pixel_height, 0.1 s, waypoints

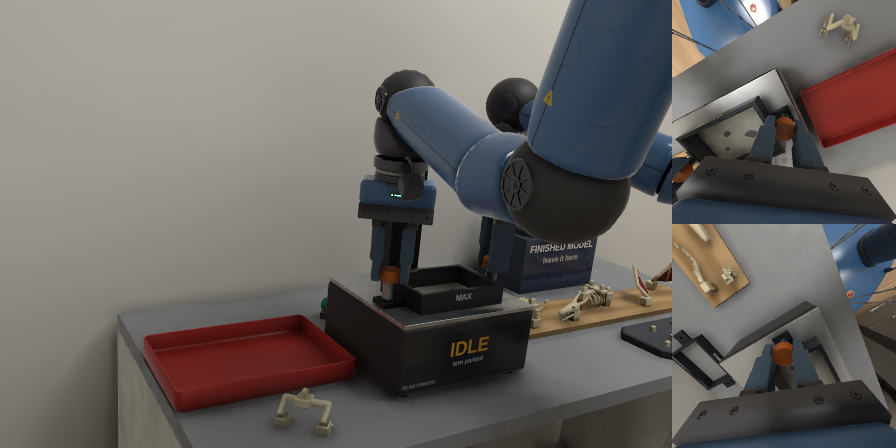R 250 270 918, 1 100 0, 15 0 -99, 26. L 92 269 831, 0 100 0, -99 0 13, 26. Base. Camera 420, 2 24 97, 100 -7 0

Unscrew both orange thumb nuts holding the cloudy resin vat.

R492260150499446501474 L390271150500446500474 B500500500
